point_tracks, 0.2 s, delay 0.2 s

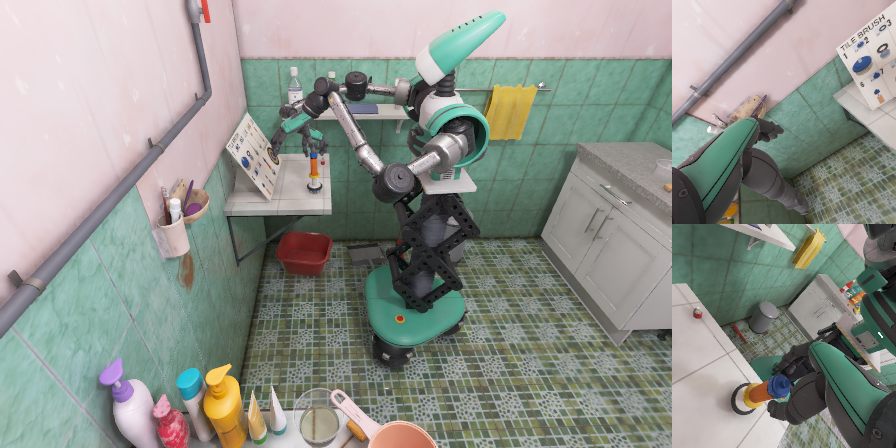R -96 -311 1515, 0 80 59, 93 -22 30, 50, tips 15 14 124, 24 79 126, 6 79 125, -10 40 66, -22 39 60. L -131 -237 1108, 0 81 59, 100 -1 2, 96, tips 15 12 123, 21 -106 124, 4 -106 125, -13 -107 122, -28 -104 102. Base. Camera 1660, 1 -81 -59
0: (312.1, 125.5, 1.444)
1: (305.6, 153.4, 1.505)
2: (320.6, 150.8, 1.526)
3: (0.015, 0.014, 0.124)
4: (0.024, 0.079, 0.126)
5: (0.006, 0.079, 0.125)
6: (-0.010, 0.040, 0.066)
7: (-0.022, 0.039, 0.060)
10: (291.3, 111.7, 1.037)
11: (312.1, 148.9, 1.109)
12: (275.8, 149.2, 1.106)
13: (0.015, 0.012, 0.123)
14: (0.021, -0.106, 0.124)
15: (0.004, -0.106, 0.125)
16: (-0.013, -0.107, 0.122)
17: (-0.028, -0.104, 0.102)
base: (0.000, 0.000, 0.000)

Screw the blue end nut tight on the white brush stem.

0: (311.8, 125.3, 1.444)
1: (305.5, 153.4, 1.504)
2: (320.2, 150.3, 1.529)
4: (0.024, 0.080, 0.126)
5: (0.006, 0.080, 0.125)
6: (-0.010, 0.040, 0.065)
7: (-0.021, 0.039, 0.060)
10: (291.4, 111.6, 1.037)
11: (312.2, 148.8, 1.109)
12: (275.9, 149.1, 1.106)
